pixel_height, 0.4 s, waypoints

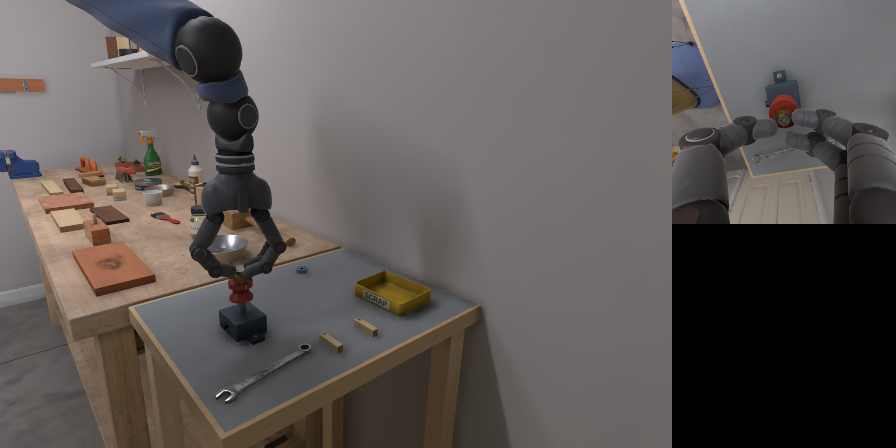R -159 295 666, -1 100 0, 91 1 41, 12, tips 0 -19 159, 15 18 161, -15 13 159. Base. Camera 405, 0 29 96, 100 -1 0

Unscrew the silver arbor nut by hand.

R239274110500517500502t500500500i500500499m500505501 B500500500
